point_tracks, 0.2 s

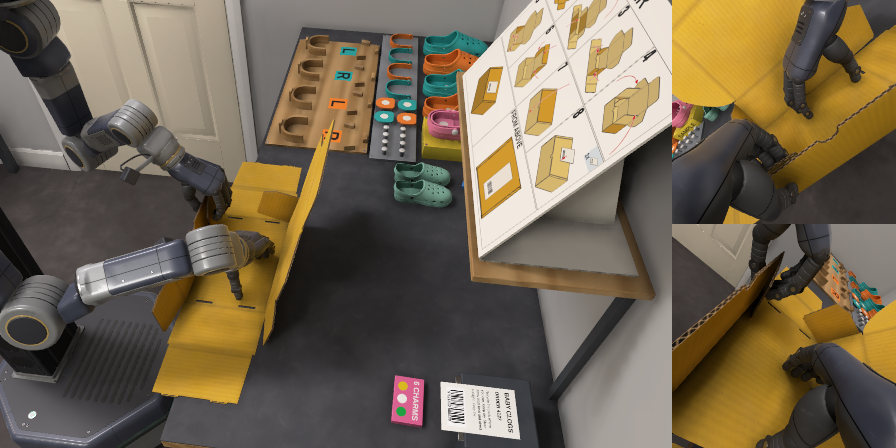R -178 97 1024, 4 68 73, 17 -73 66, 85, tips 15 -3 125, 21 97 125, 4 97 126, -12 98 122, -27 98 105. L -260 -21 1082, 3 69 73, -98 -11 14, 9, tips 14 -31 123, 21 -58 123, 4 -53 124, -12 -54 122, -27 -56 109. Base. Camera 1618, 2 -68 -73
0: (233.5, 231.4, 0.936)
1: (237.2, 293.6, 0.989)
2: (252.2, 251.4, 1.059)
3: (0.015, -0.003, 0.125)
4: (0.021, 0.097, 0.125)
5: (0.004, 0.097, 0.126)
6: (-0.012, 0.098, 0.122)
7: (-0.027, 0.098, 0.105)
10: (197.8, 169.1, 0.995)
11: (204.0, 212.2, 1.084)
12: (217.1, 213.6, 1.080)
13: (0.014, -0.031, 0.123)
14: (0.021, -0.058, 0.123)
15: (0.004, -0.053, 0.124)
16: (-0.012, -0.054, 0.122)
17: (-0.027, -0.056, 0.109)
base: (0.000, 0.000, 0.000)

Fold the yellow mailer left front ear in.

0: (234.9, 235.7, 0.945)
1: (238.0, 295.0, 0.999)
2: (251.2, 259.6, 1.061)
3: (0.016, -0.002, 0.125)
5: (0.004, 0.089, 0.127)
6: (-0.013, 0.098, 0.122)
10: (198.4, 169.4, 0.995)
11: (205.2, 212.5, 1.084)
12: (217.0, 213.8, 1.081)
13: (0.015, -0.033, 0.123)
14: (0.021, -0.058, 0.124)
15: (0.004, -0.050, 0.123)
16: (-0.012, -0.054, 0.121)
17: (-0.027, -0.055, 0.109)
